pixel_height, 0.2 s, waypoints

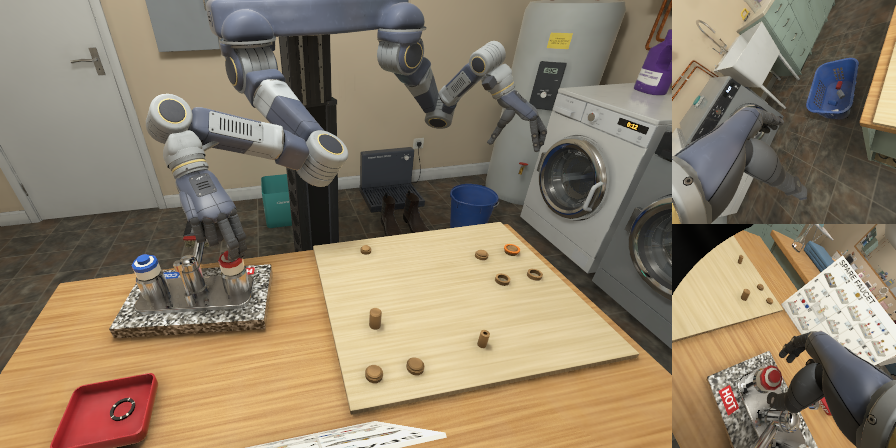R -209 390 535, 0 100 -1, 62 0 -78, 58, tips 15 10 125, 24 83 126, 7 83 125, -10 41 65, -22 39 60. L 482 370 952, 0 100 0, -89 0 47, 96, tips 15 12 123, 21 -106 124, 4 -106 125, -13 -107 122, -28 -104 102. Base. Camera 539, -1 55 84, 100 2 0

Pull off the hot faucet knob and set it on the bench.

R229253123500500500490t500505500i500495500m500495500r500500500l501500500 L513142169500500500500 B500500499
